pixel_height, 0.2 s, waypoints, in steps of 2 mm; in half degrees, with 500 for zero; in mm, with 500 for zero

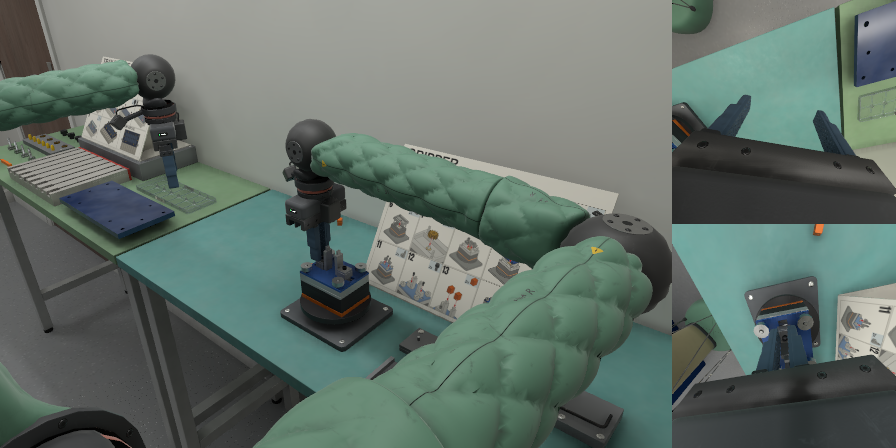R -56 506 868, 0 100 0, 67 0 75, 12. L -378 423 1087, 0 100 0, -29 0 96, 88. Camera 1487, -2 46 89, 100 5 0

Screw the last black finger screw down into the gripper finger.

R318251491500453500500 L171173532
